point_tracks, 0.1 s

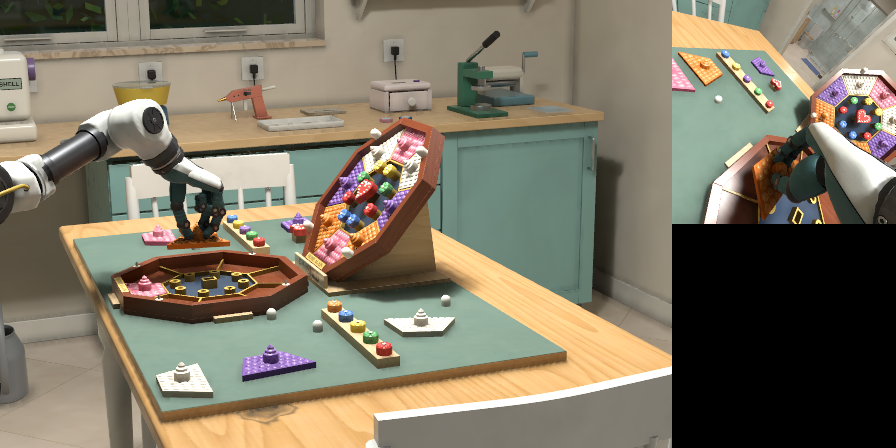R -235 11 1901, 2 97 24, 81 -16 57, 13, tips 15 31 124, 24 58 126, 6 60 125, -10 41 58, -21 40 52. Base. Camera 1331, -2 -97 -24
0: (192.7, 159.9, 1.872)
1: (187.7, 231.0, 1.892)
2: (204.7, 227.9, 1.910)
3: (0.015, 0.031, 0.124)
4: (0.024, 0.058, 0.126)
5: (0.006, 0.060, 0.125)
6: (-0.010, 0.041, 0.058)
7: (-0.021, 0.040, 0.052)
base: (0.000, 0.000, 0.000)

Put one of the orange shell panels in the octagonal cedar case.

0: (185.9, 166.0, 1.821)
1: (183.7, 238.4, 1.845)
2: (195.5, 236.8, 1.853)
3: (0.017, 0.045, 0.120)
4: (0.022, 0.050, 0.124)
5: (0.006, 0.054, 0.123)
6: (-0.010, 0.042, 0.056)
7: (-0.021, 0.041, 0.051)
